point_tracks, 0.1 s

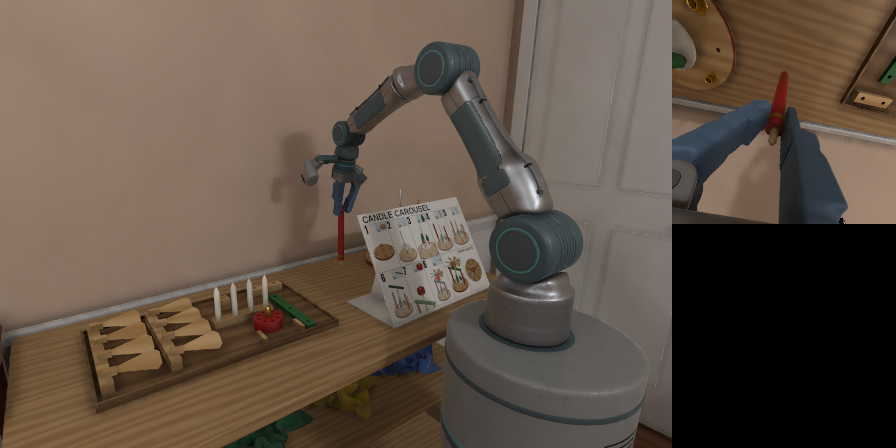R 9 -41 1269, -12 90 42, -85 13 -51, 18. Base. Camera 507, 0 -97 -25
0: (342.4, 174.3, 1.218)
1: (342.7, 209.4, 1.278)
2: (332.6, 210.7, 1.259)
base: (0.000, 0.000, 0.000)

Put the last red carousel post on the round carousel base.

0: (358.0, 173.1, 1.248)
1: (355.5, 207.7, 1.304)
2: (350.4, 208.4, 1.293)
